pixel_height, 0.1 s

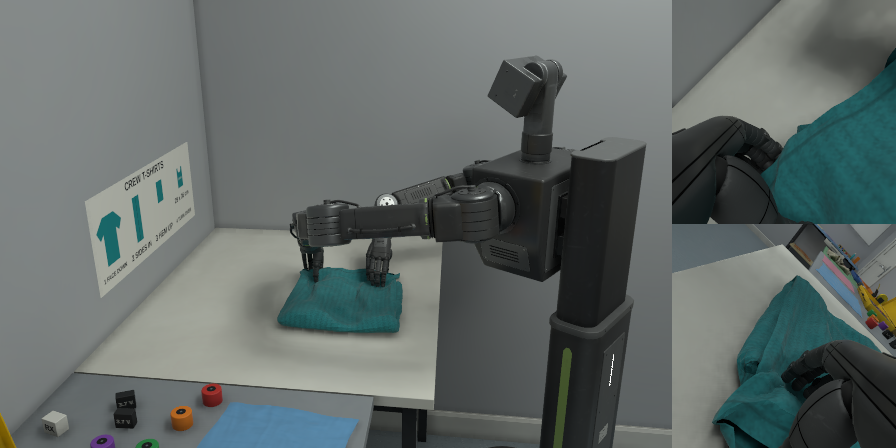R 112 761 1646, -2 100 -8, -22 -9 -97, 73, tips 12 -5 104, 18 80 105, 3 82 105, -11 81 102, -23 78 91. L -72 760 1675, -1 99 -10, -8 -10 -99, 49, tips 12 -8 104, 18 -71 105, 3 -69 105, -10 -70 103, -23 -69 92. Base. Camera 775, -1 34 94, 100 3 0

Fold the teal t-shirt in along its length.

R382279011500500500489t500506500i500494500m500495500r500495500l500496501 L316276012497500500491t500495500i500506500m500505500r500505500l500505500 B500500500
